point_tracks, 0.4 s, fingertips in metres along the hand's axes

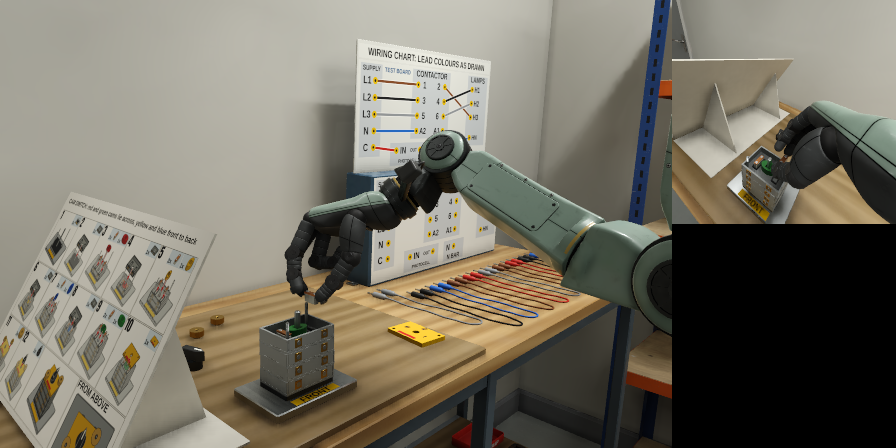R -34 89 774, -35 93 -15, -85 -25 46, 19, tips 20 37 148, 30 73 150, 9 76 150, -13 49 77. Base. Camera 399, 2 -98 -19
0: (340.5, 207.8, 0.792)
1: (322.3, 290.1, 0.765)
2: (299.7, 281.8, 0.783)
3 thumb: (0.020, 0.037, 0.148)
4 index: (0.030, 0.073, 0.150)
5 middle: (0.009, 0.076, 0.150)
6 ring: (-0.013, 0.049, 0.077)
base: (0.000, 0.000, 0.000)

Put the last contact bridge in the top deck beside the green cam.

0: (339.6, 210.1, 0.790)
1: (321.0, 292.5, 0.764)
2: (299.6, 284.7, 0.780)
3 thumb: (0.020, 0.038, 0.149)
4 index: (0.031, 0.073, 0.149)
5 middle: (0.009, 0.075, 0.149)
6 ring: (-0.013, 0.049, 0.076)
